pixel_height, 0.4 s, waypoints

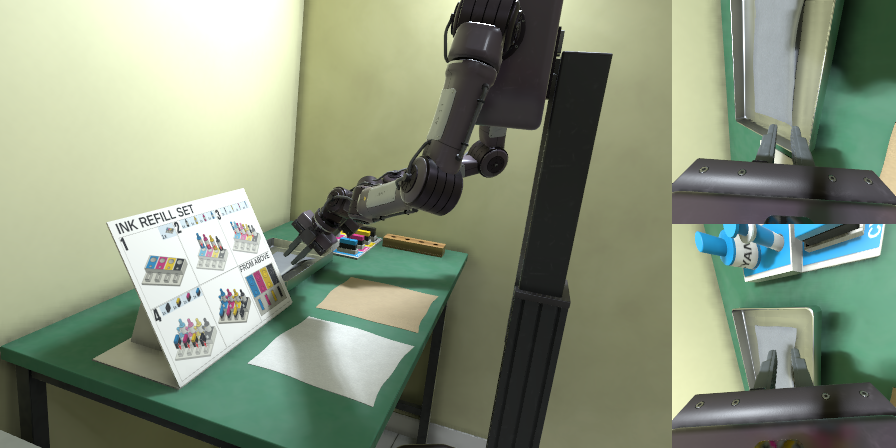R -4 415 1452, -58 79 22, 73 62 -29, 18. L -79 416 1257, -57 79 23, 73 62 -29, 18. Base. Camera 499, 2 25 97, 100 -9 0

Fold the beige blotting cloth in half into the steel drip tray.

R324234096500500499500 L294251095499500500500 B499500500
